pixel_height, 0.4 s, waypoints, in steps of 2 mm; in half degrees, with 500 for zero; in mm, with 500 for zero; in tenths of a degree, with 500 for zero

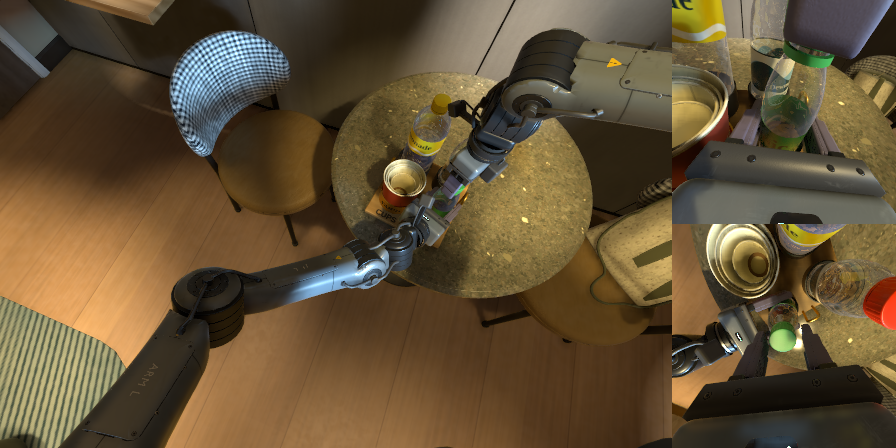R 254 560 309, 0 100 0, 78 0 62, 48. L 262 668 318, 67 31 67, 71 -2 -70, 56. Base. Camera 1542, 0 93 36, 100 0 0

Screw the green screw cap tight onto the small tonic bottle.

R457182491500500500453 L443201437500500500498 B500500500
